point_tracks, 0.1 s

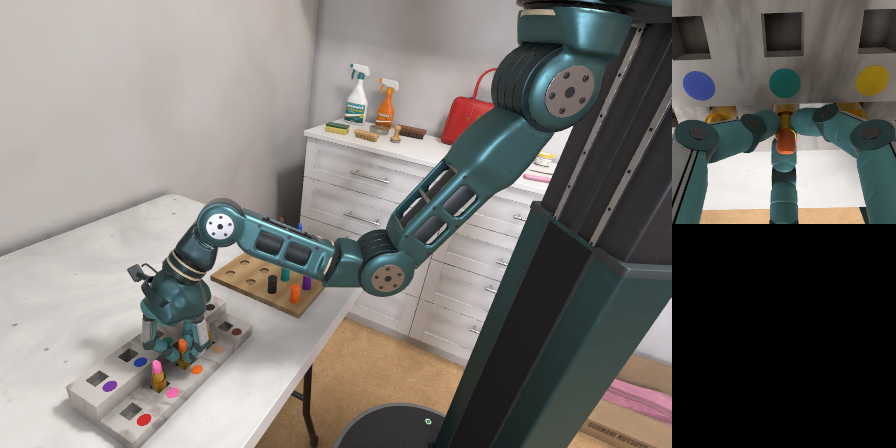R -257 212 607, -12 88 46, 83 -16 53, 10, tips 0 -12 152, 13 7 152, -11 6 152. Base. Camera 551, 12 -88 -46
0: (176.0, 292.4, 0.552)
1: (171.9, 352.5, 0.599)
2: (190.9, 346.3, 0.615)
3: (0.000, -0.012, 0.152)
4: (0.013, 0.007, 0.152)
5: (-0.011, 0.006, 0.152)
base: (0.000, 0.000, 0.000)

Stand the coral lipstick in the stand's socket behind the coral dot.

0: (176.0, 293.0, 0.553)
1: (175.3, 351.9, 0.602)
2: (187.9, 347.8, 0.613)
3: (0.000, -0.013, 0.152)
4: (0.014, 0.007, 0.152)
5: (-0.012, 0.006, 0.152)
